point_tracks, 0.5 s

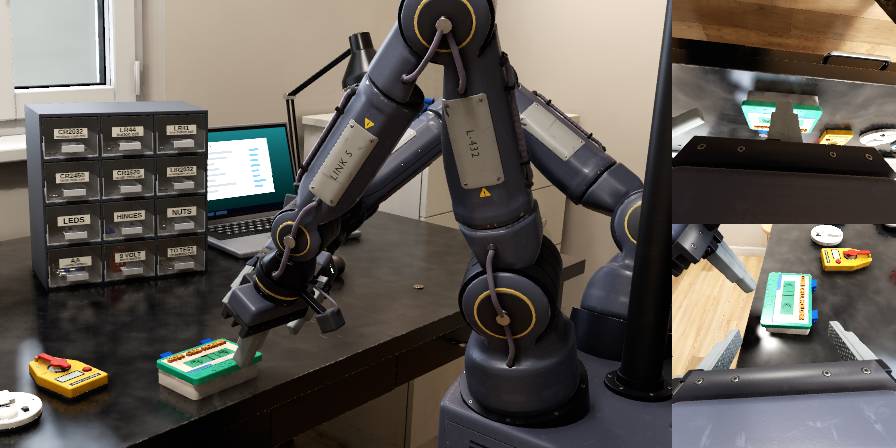R -107 129 1271, -51 70 -51, -83 -23 51, 110. L -121 174 1157, -39 77 51, -66 16 -74, 0. Camera 516, 4 -97 -25
0: (304.7, 252.6, 1.332)
1: (297.2, 324.4, 1.238)
2: (227.2, 299.0, 1.304)
10: (275.1, 288.5, 1.095)
11: (237.8, 356.5, 1.149)
12: (248.9, 352.3, 1.164)

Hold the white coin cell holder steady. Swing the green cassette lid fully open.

0: (301.0, 269.9, 1.322)
1: (282.5, 336.6, 1.219)
2: (220.1, 312.3, 1.301)
10: (275.0, 288.6, 1.095)
11: (237.6, 356.6, 1.149)
12: (248.9, 352.4, 1.164)
